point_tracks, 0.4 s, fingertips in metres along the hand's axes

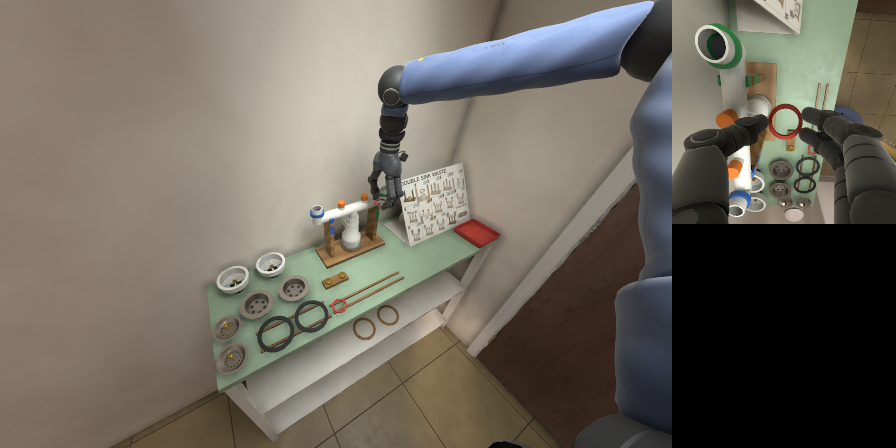R 163 -88 802, -1 79 62, 47 55 -69, 42, tips 0 -32 177, 15 32 178, -15 32 178. Base. Head -8 38. Camera 718, 0 -78 -62
0: (385.4, 166.8, 0.728)
1: (375.3, 194.4, 0.824)
2: (385.9, 202.5, 0.781)
3 thumb: (0.000, -0.032, 0.177)
4 index: (0.015, 0.032, 0.178)
5 middle: (-0.015, 0.032, 0.178)
base: (0.000, 0.000, 0.000)
head: (-0.134, 0.663)

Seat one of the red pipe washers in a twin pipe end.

0: (392.0, 148.2, 0.779)
1: (382.0, 176.2, 0.874)
2: (392.1, 182.8, 0.832)
head: (-0.132, 0.663)
